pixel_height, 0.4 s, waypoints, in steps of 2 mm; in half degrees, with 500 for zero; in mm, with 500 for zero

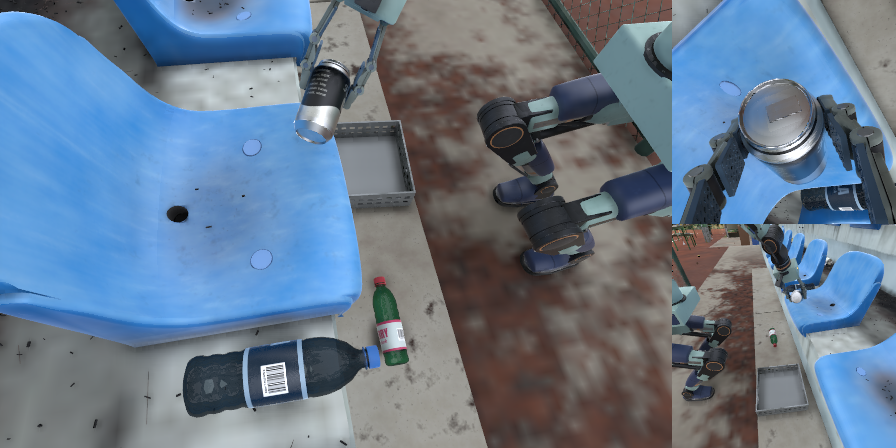R 4 412 457, -37 88 -30, 92 31 -22, 63. Camera 1049, 3 89 45, 100 -3 0

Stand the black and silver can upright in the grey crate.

R367072309526477503497
